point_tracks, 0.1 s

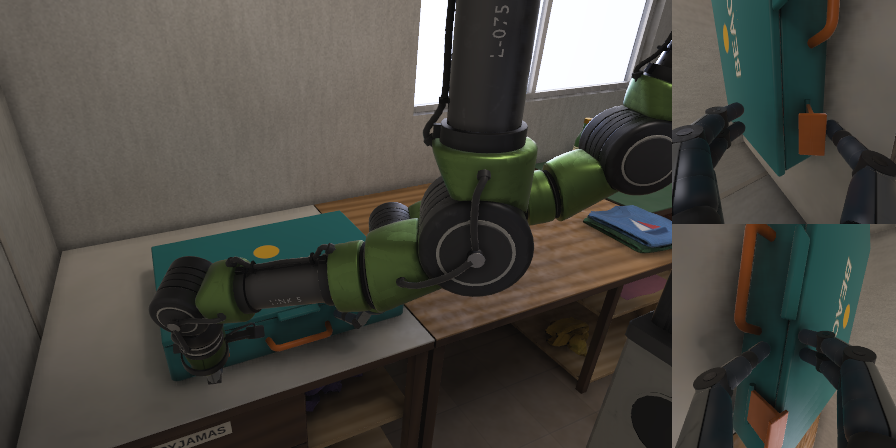R -4 149 857, -56 33 76, -47 -88 4, 31, tips 0 -24 146, 12 24 147, -12 24 147. L -206 189 761, -14 14 98, 11 99 -12, 88, tips 0 53 146, 12 -52 147, -12 -51 147. Base. Camera 620, -1 -89 -46
0: (371.8, 287.1, 0.766)
1: (339.3, 312.6, 0.856)
2: (326.8, 289.1, 0.858)
3: (0.000, -0.024, 0.146)
4: (0.012, 0.024, 0.147)
5: (-0.012, 0.024, 0.147)
10: (204.1, 342.8, 0.643)
11: (216.9, 366.5, 0.754)
12: (212.0, 302.3, 0.767)
13: (0.000, 0.053, 0.146)
14: (0.012, -0.052, 0.147)
15: (-0.012, -0.051, 0.147)
base: (0.000, 0.000, 0.000)

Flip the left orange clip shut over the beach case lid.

0: (371.5, 288.5, 0.768)
1: (337.7, 311.0, 0.859)
2: (328.7, 294.4, 0.860)
4: (0.012, 0.019, 0.146)
5: (-0.012, 0.018, 0.146)
10: (202.9, 339.3, 0.641)
11: (215.9, 363.5, 0.751)
12: (211.0, 299.2, 0.765)
13: (0.000, 0.054, 0.145)
15: (-0.012, -0.052, 0.146)
